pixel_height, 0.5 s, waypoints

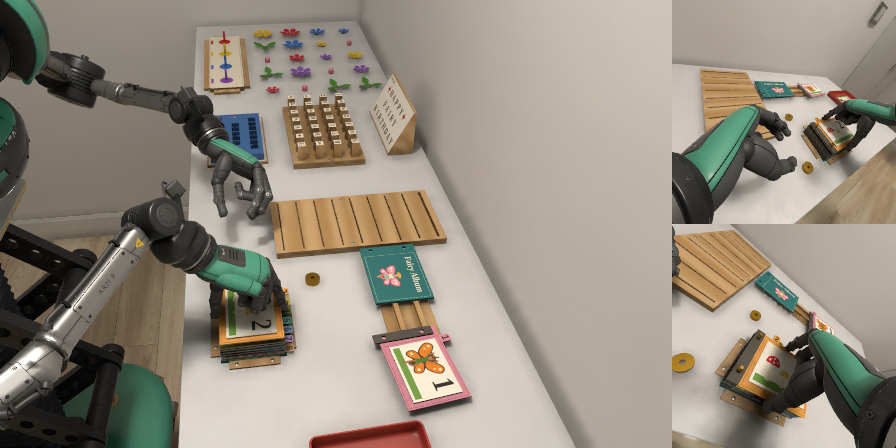R -115 675 647, 4 100 2, 99 -5 15, 61, tips 15 -6 124, 15 95 127, 6 45 63, -10 43 56, -22 42 51. L -156 638 840, -3 57 -82, -100 -1 3, 33, tips 15 -23 124, 24 -71 126, 7 -71 125, -10 -41 66, -22 -39 60. Base. Camera 719, 1 62 78, 100 -2 0

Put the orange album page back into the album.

R250309037500500500502t500498500i500501500m500500500r500500500l501500500 L237209081500500500501t500500500i500500500m500500500r500500499l500500500 B500500500
